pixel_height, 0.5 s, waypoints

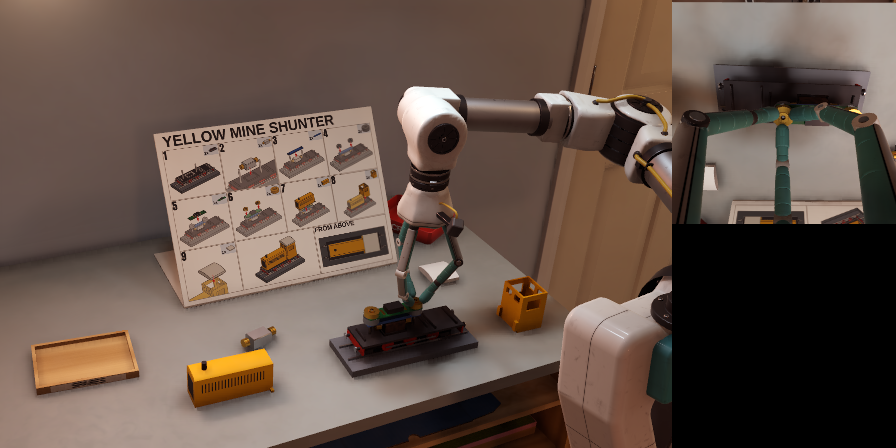R 170 780 1186, 0 100 0, -100 0 6, 12, tips 0 -13 197, 10 7 198, -11 5 198. Camera 878, 3 48 88, 100 -5 0

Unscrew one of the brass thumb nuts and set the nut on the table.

R415292103500599500518t500492502i509504501m493507501
